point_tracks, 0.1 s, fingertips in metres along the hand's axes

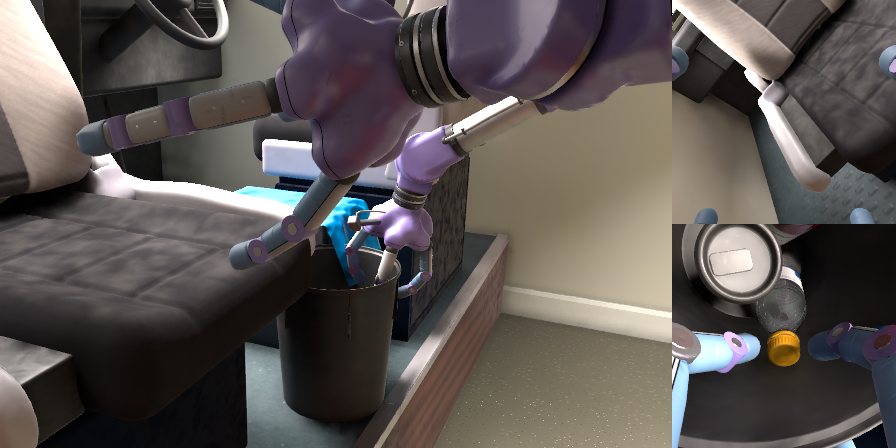R 90 115 1324, -23 86 46, 23 -41 88, 62, tips 0 -41 179, 41 0 179, 0 41 179, -41 0 179. L -97 -81 535, -82 12 55, 52 -23 82, 195, tips 0 110 179, 110 0 179, 0 -110 179, -110 0 179. Camera 713, 1 -95 -30
0: (397.6, 229.3, 1.269)
1: (377.0, 292.2, 1.288)
2: (384.4, 272.0, 1.360)
3 thumb: (0.000, -0.041, 0.179)
4 index: (0.041, 0.000, 0.179)
5 middle: (0.000, 0.041, 0.179)
6 ring: (-0.041, 0.000, 0.179)
10: (338.5, 84.6, 0.469)
11: (290.8, 108.3, 0.624)
12: (103.9, 136.7, 0.447)
13 thumb: (0.000, 0.110, 0.179)
14 index: (0.110, 0.000, 0.179)
15 middle: (0.000, -0.110, 0.179)
16 ring: (-0.110, 0.000, 0.179)

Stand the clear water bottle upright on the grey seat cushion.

0: (396.6, 233.7, 1.272)
1: (376.3, 296.5, 1.291)
2: (383.5, 276.0, 1.363)
10: (338.5, 84.6, 0.469)
11: (290.9, 108.2, 0.624)
12: (104.0, 136.6, 0.447)
